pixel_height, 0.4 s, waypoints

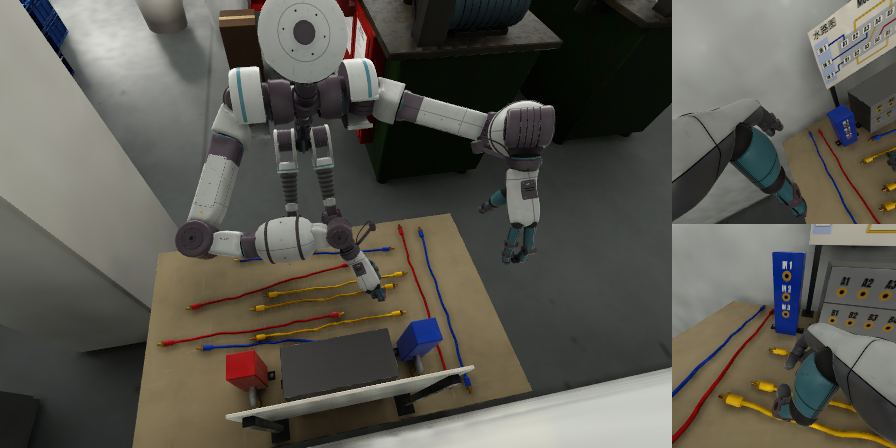R 180 1024 439, 49 87 8, 16 -1 -99, 16, tips 24 33 133, 25 84 135, 8 54 93. L 411 653 421, 0 100 0, -19 0 98, 119, tips 22 14 152, 30 -130 154, 6 -130 154. Base. Camera 1069, 2 83 56, 100 -3 0

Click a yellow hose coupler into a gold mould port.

R387285022t501500500i500499500m500500501 L496231416 B500500500
